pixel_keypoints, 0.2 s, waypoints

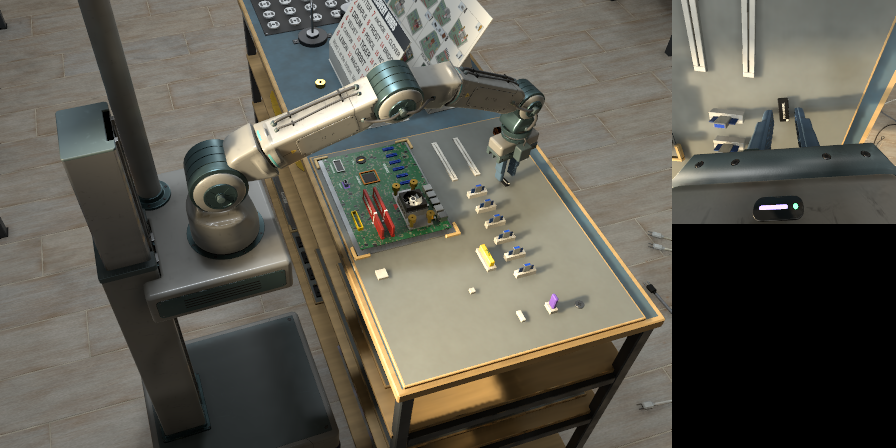R 410 -124 1719, 0 66 75, 87 -37 32, 27. Base. Camera 1257, -1 -66 -75

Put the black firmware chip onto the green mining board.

R676371503659431503674421503 B500500500
